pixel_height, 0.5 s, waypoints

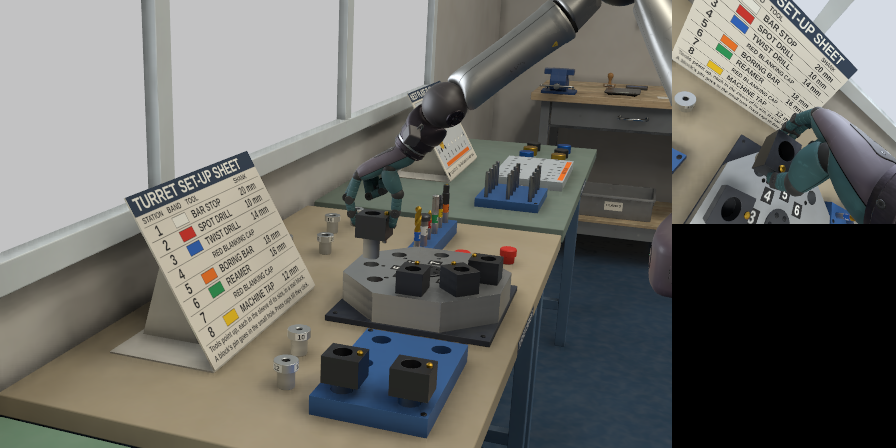R 76 401 1448, 0 100 0, -94 0 35, 50, tips 15 13 125, 24 78 125, 6 78 126, -10 42 56, -22 42 51. Base. Camera 590, 1 27 96, 100 -2 0

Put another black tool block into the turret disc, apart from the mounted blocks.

R374215165500500500485t503537491i498481496m499481494r500500500l501499501 B500500500
